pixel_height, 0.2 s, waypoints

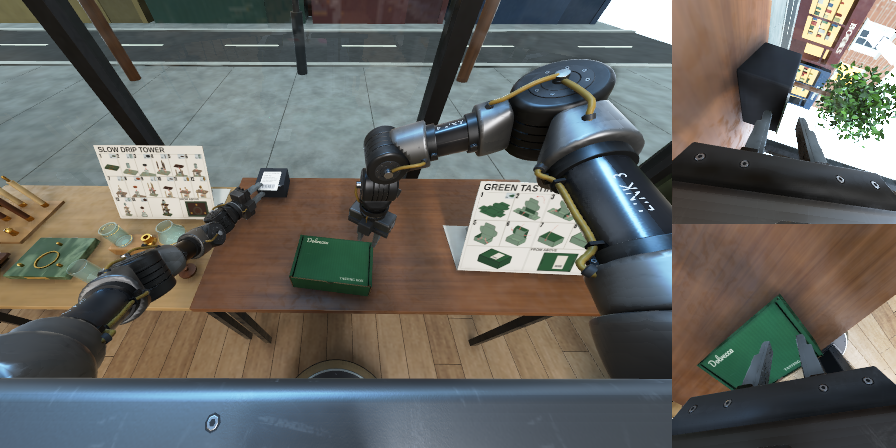R 91 534 363, 0 100 0, 84 0 -54, 34. L -301 617 655, 44 12 89, 0 -99 14, 34. Base. Head 0 52. Camera 696, 0 79 62, 100 0 0

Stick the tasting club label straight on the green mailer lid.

R367238162 L261188078500500500500 B500500500
